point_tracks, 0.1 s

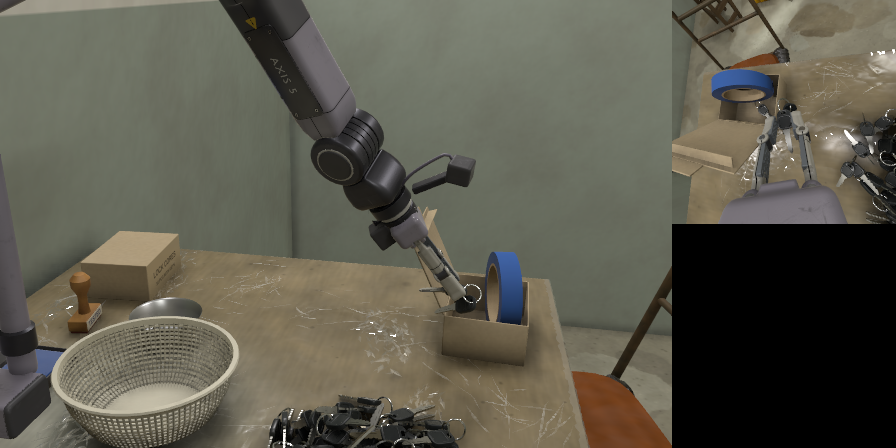R 128 62 743, 58 70 41, 6 46 -89, 18. Camera 437, 0 -94 -35
0: (389.8, 201.8, 0.695)
1: (444.7, 269.1, 0.760)
2: (451.8, 287.3, 0.727)

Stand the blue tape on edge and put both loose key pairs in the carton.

0: (412.7, 179.3, 0.684)
1: (459.5, 248.5, 0.755)
2: (465.8, 258.1, 0.738)
